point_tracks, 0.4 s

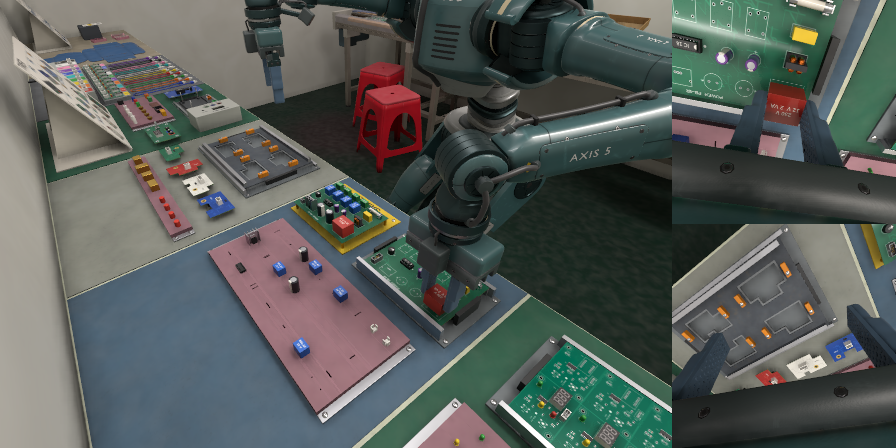R -135 -297 766, 4 77 63, 29 60 -75, 110. L 149 100 504, 3 78 63, 59 49 -64, 31. Base. Camera 454, -4 -77 -63
0: (264.2, 24.8, 0.690)
1: (268.9, 78.4, 0.815)
2: (278.3, 96.7, 0.718)
10: (453.9, 228.4, 0.429)
11: (452.9, 304.1, 0.488)
12: (425.0, 282.1, 0.520)
base: (0.000, 0.000, 0.000)

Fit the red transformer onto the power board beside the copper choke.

0: (264.2, 24.7, 0.691)
1: (269.0, 78.3, 0.815)
2: (278.4, 96.6, 0.718)
10: (452.8, 231.1, 0.430)
11: (449.5, 303.7, 0.492)
12: (427.1, 285.9, 0.519)
